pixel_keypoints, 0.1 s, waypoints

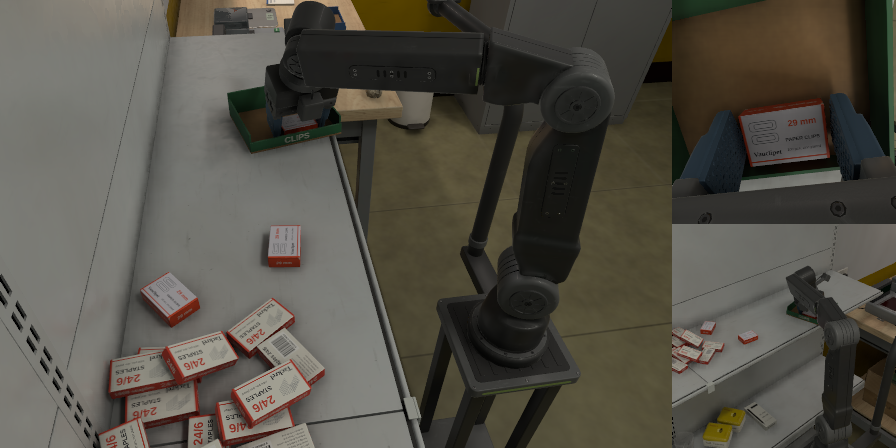R -63 -166 844, -17 45 88, 92 -26 31, 63. Camera 474, 2 -74 -68

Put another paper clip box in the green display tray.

R468242482434333483484318484
